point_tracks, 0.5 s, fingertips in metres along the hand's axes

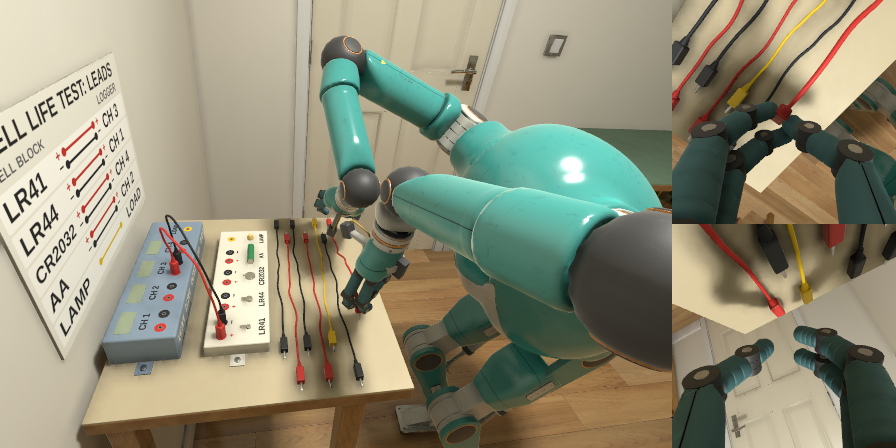R -4 -34 895, -20 13 97, -91 -39 -14, 17, tips 0 -18 145, 12 17 147, -12 16 146. L 47 134 641, -21 75 63, 67 -36 65, 0, tips 0 7 144, 12 -13 147, -12 2 144. Base. Camera 526, 8 -83 -55
0: (344.8, 199.4, 0.778)
1: (340.6, 211.8, 0.897)
2: (326.5, 205.7, 0.892)
3 thumb: (0.000, -0.018, 0.145)
4 index: (0.012, 0.017, 0.147)
5 middle: (-0.012, 0.016, 0.146)
10: (382.5, 252.0, 0.566)
11: (365.7, 297.6, 0.648)
12: (358.5, 303.3, 0.635)
13 thumb: (0.000, 0.007, 0.144)
14 index: (0.012, -0.013, 0.147)
15 middle: (-0.012, 0.002, 0.144)
base: (0.000, 0.000, 0.000)

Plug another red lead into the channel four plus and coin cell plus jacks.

0: (344.7, 199.7, 0.779)
1: (340.5, 211.8, 0.898)
2: (326.4, 205.7, 0.893)
10: (382.9, 253.2, 0.564)
11: (365.4, 296.8, 0.649)
12: (358.1, 302.7, 0.636)
13 thumb: (0.000, -0.004, 0.138)
14 index: (0.012, 0.001, 0.142)
15 middle: (-0.012, 0.009, 0.140)
